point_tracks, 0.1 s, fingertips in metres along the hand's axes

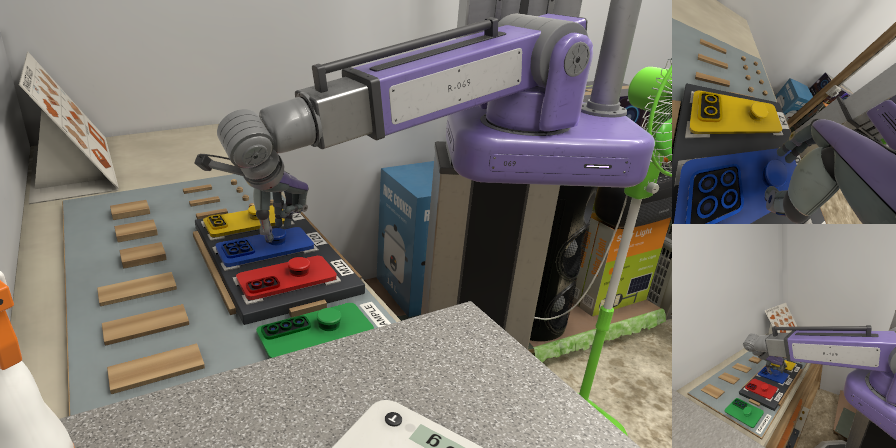R -106 7 993, 0 89 45, 35 -42 84, 43, tips 15 19 122, 24 77 123, 7 76 123, -9 31 77, -18 32 68. Base. Camera 526, 0 -89 -45
0: (272.1, 163.6, 0.939)
1: (267.5, 234.5, 0.967)
2: (282.9, 219.6, 1.020)
3 thumb: (0.015, 0.019, 0.122)
4 index: (0.024, 0.077, 0.123)
5 middle: (0.007, 0.076, 0.123)
6 ring: (-0.009, 0.031, 0.077)
7 little: (-0.018, 0.032, 0.068)
base: (0.000, 0.000, 0.000)

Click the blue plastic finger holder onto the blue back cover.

0: (271.7, 159.2, 0.937)
1: (267.0, 230.5, 0.965)
2: (282.7, 215.6, 1.017)
3 thumb: (0.015, 0.019, 0.121)
7 little: (-0.018, 0.032, 0.071)
